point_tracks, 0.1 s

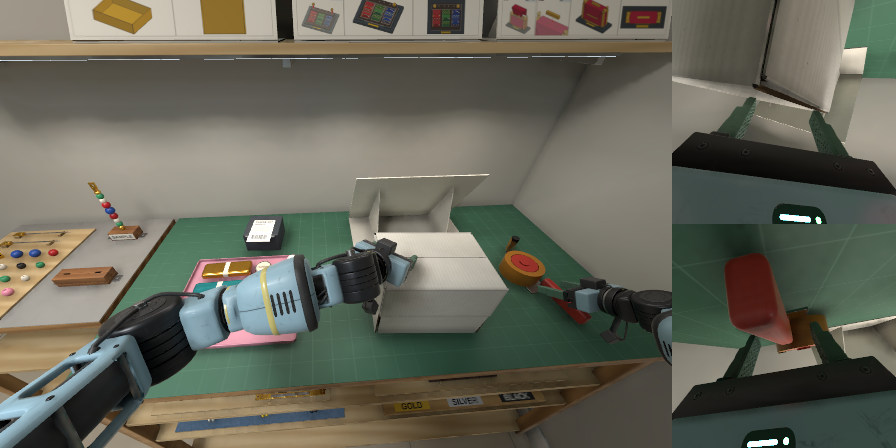R 629 182 710, -17 1 99, -98 13 -17, 70. L 142 68 587, 52 -10 85, -81 -36 46, 76. Base. Camera 625, 0 -78 -62
0: (605.8, 298.7, 0.592)
1: (566.5, 283.7, 0.718)
2: (540.6, 289.0, 0.703)
10: (375.5, 263.4, 0.485)
11: (376.9, 243.5, 0.609)
12: (414.1, 260.1, 0.565)
base: (0.000, 0.000, 0.000)

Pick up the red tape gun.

0: (599.0, 299.9, 0.607)
1: (561.9, 285.0, 0.732)
2: (536.2, 290.1, 0.718)
10: (375.3, 265.4, 0.489)
11: (376.5, 246.4, 0.614)
12: (413.5, 262.7, 0.569)
